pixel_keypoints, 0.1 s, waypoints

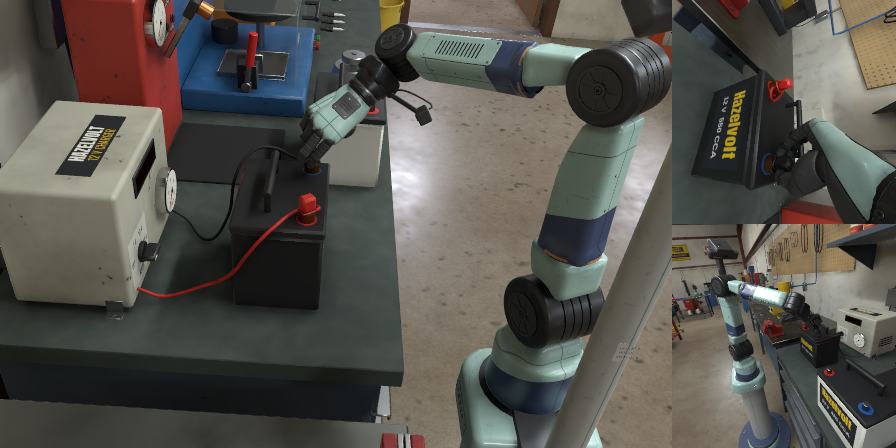R -40 -118 1186, -49 53 69, -54 44 -72, 14, tips 10 32 123, 21 60 124, 7 61 123, -10 42 56, -22 42 51. Camera 824, 6 -80 -60

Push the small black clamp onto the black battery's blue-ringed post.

R509329498480392495474398503t508523492i500491497m499491496r500500500l500500500
